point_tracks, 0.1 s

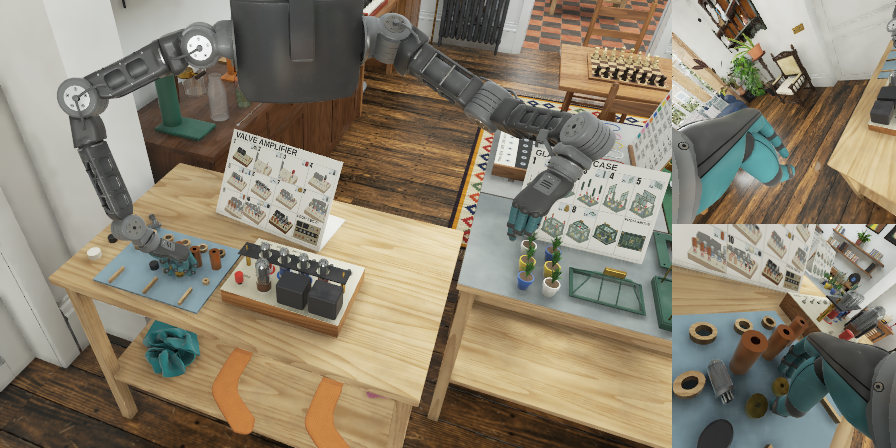R -474 143 1525, -3 77 63, 99 -8 15, 40, tips 15 19 124, 24 74 125, 6 74 125, -10 40 66. L 368 18 1016, -8 79 61, 77 -35 54, 4, tips 15 -33 124, 16 -61 125, 7 -43 74, -10 -40 66. Base. Camera 1936, 3 -77 -63
0: (172.0, 240.5, 1.449)
1: (168.7, 271.1, 1.520)
2: (189.0, 269.2, 1.529)
3: (0.015, 0.019, 0.124)
4: (0.024, 0.074, 0.125)
5: (0.006, 0.074, 0.125)
6: (-0.010, 0.040, 0.066)
10: (536.1, 182.0, 0.942)
11: (520.5, 229.6, 1.022)
12: (513.6, 233.9, 1.009)
13: (0.015, -0.033, 0.124)
14: (0.016, -0.061, 0.125)
15: (0.007, -0.043, 0.074)
16: (-0.010, -0.040, 0.066)
base: (0.000, 0.000, 0.000)

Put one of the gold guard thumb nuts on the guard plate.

0: (171.9, 240.9, 1.449)
1: (168.5, 271.5, 1.520)
2: (188.8, 269.7, 1.529)
3: (0.015, 0.020, 0.125)
4: (0.024, 0.075, 0.126)
6: (-0.010, 0.040, 0.067)
10: (536.2, 181.9, 0.942)
11: (520.6, 229.5, 1.022)
12: (513.6, 233.9, 1.009)
14: (0.015, -0.060, 0.125)
